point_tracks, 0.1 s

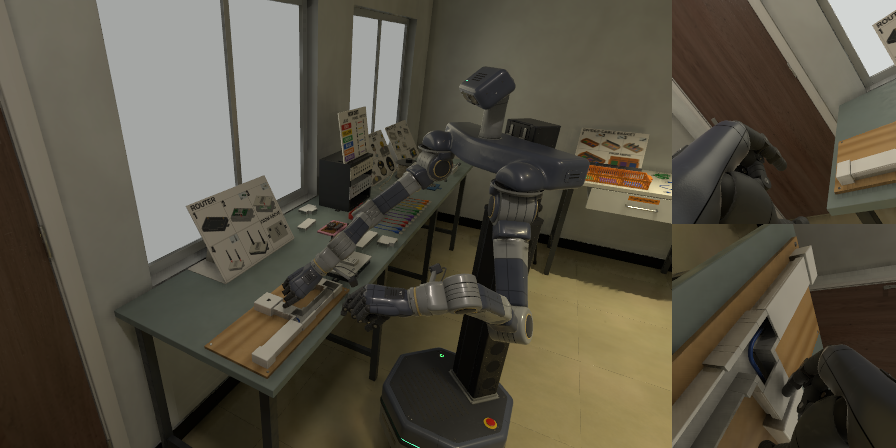R -136 237 1212, -50 55 67, -54 41 -74, 31, tips 15 14 124, 13 77 125, 6 43 74, -10 40 66, -22 39 59. L 48 211 870, -54 68 49, 83 55 14, 32, tips 15 -14 125, 15 -79 125, 6 -43 74, -10 -40 66, -21 -39 60. Base. Camera 1530, 3 -91 -41
0: (308.5, 281.7, 1.132)
1: (296.2, 294.6, 1.231)
2: (286.0, 303.6, 1.194)
3: (0.015, 0.014, 0.124)
4: (0.013, 0.077, 0.125)
5: (0.006, 0.043, 0.074)
6: (-0.010, 0.040, 0.066)
7: (-0.022, 0.039, 0.059)
10: (388.7, 285.1, 0.811)
11: (365.8, 323.6, 0.874)
12: (346.7, 311.6, 0.866)
13: (0.015, -0.014, 0.125)
14: (0.015, -0.079, 0.125)
15: (0.006, -0.043, 0.074)
16: (-0.010, -0.040, 0.066)
17: (-0.021, -0.039, 0.060)
base: (0.000, 0.000, 0.000)

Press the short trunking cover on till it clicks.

0: (307.9, 285.9, 1.140)
1: (296.7, 298.0, 1.241)
2: (286.3, 307.6, 1.203)
4: (0.016, 0.080, 0.126)
6: (-0.010, 0.040, 0.065)
7: (-0.021, 0.039, 0.059)
10: (387.8, 285.4, 0.811)
11: (365.2, 323.9, 0.874)
12: (345.9, 311.9, 0.866)
